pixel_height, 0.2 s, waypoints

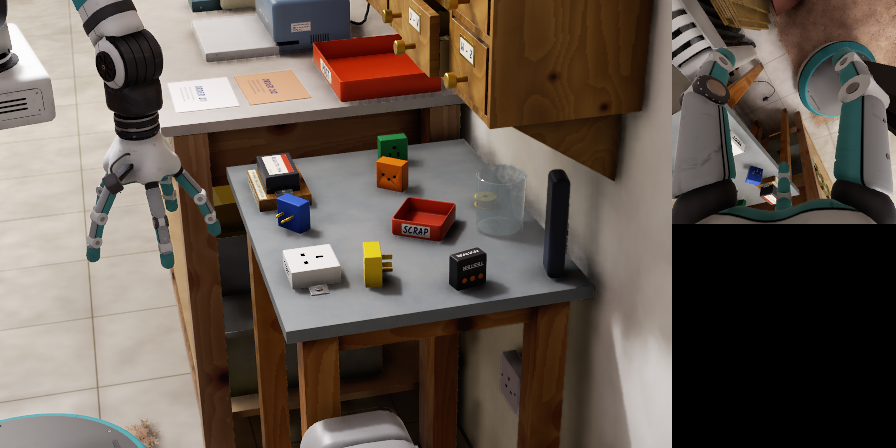R -283 710 1396, 0 100 0, -40 0 92, 158, tips 0 -90 147, 85 -28 147, 53 73 147, -53 73 147, -85 -28 147. Base. Camera 872, -1 45 89, 100 3 0

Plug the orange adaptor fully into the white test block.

R150244140500500500500 B501500500
